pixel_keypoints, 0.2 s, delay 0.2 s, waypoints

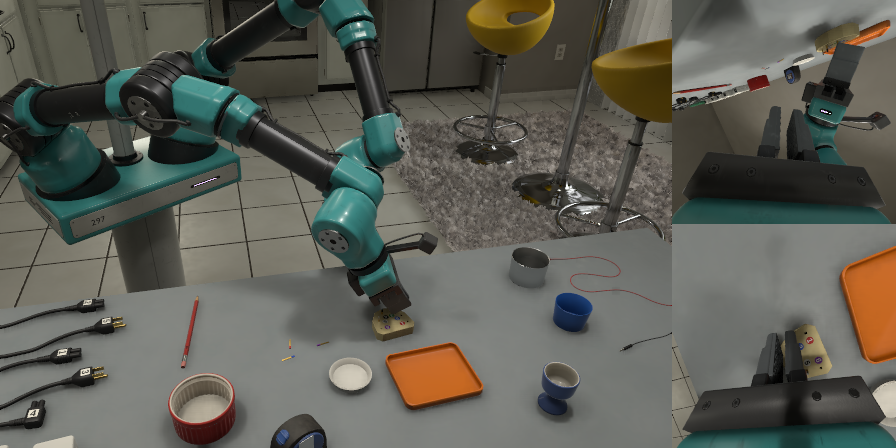R 106 132 945, 50 71 50, 9 53 -84, 8. L 15 19 1012, -17 80 -57, 83 -19 -52, 12. Camera 1451, 1 -85 -53

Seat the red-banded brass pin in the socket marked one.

R519532472547596482553613477 L530459497515520487505528493
